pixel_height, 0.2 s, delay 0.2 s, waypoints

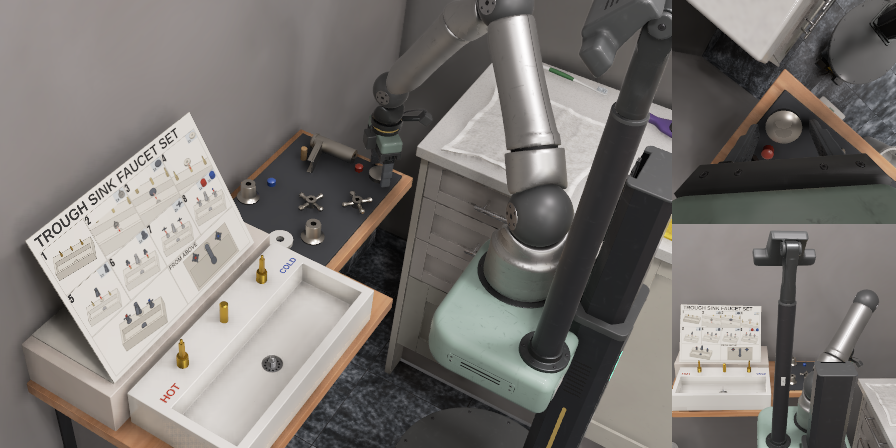R 196 1355 1607, 0 100 0, 24 0 -97, 71. Camera 1382, 5 69 72, 100 -7 0

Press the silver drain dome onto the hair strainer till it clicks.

R379170023499500500500
